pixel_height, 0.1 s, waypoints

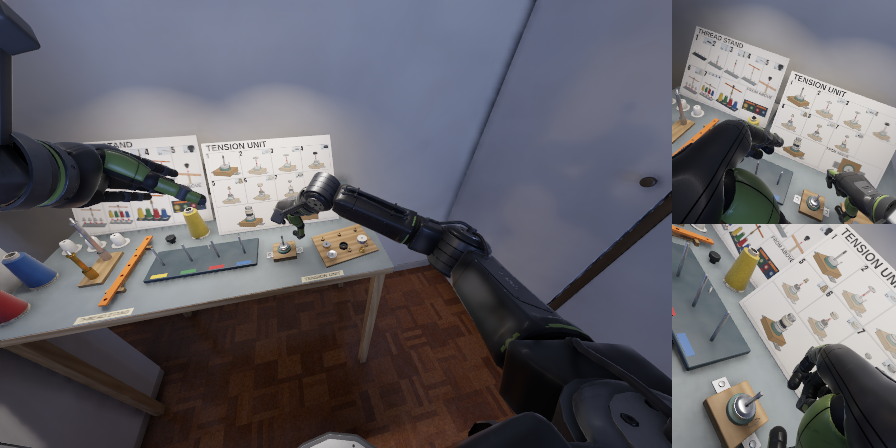R -133 424 490, -11 99 10, -70 -15 70, 25, tips 16 19 106, 16 75 107, 6 43 74, -10 40 66, -21 39 59. L -235 172 301, 52 66 54, 74 -4 -67, 96, tips 15 12 123, 21 -106 124, 4 -106 125, -13 -107 122, -28 -104 102. Camera 521, 0 63 77, 100 0 0

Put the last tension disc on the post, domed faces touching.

R296230097506496507501t500499500i500500500m500500500r500499500l500500500 L181185349500500500500
